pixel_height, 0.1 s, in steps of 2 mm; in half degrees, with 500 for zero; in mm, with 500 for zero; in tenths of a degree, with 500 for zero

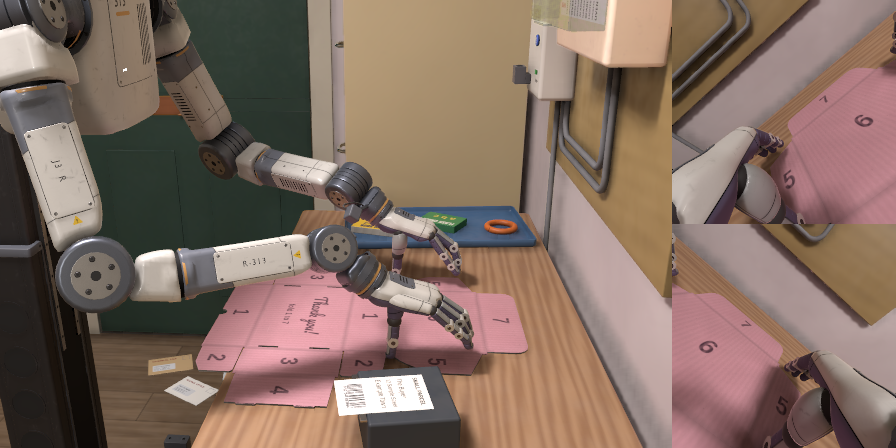R 130 535 943, 24 97 0, 97 -24 -2, 96, tips 15 -12 123, 21 106 124, 4 106 125, -13 107 122, -28 104 102. L 159 533 1206, 24 97 -5, -95 24 19, 96, tips 15 12 123, 21 -106 124, 4 -106 125, -13 -107 122, -28 -104 102. Base. Camera 1331, -1 34 94, 100 2 0

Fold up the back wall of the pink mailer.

R425342398500500500500t500500500r500500500l500500500 L423273399500500500500 B500500500
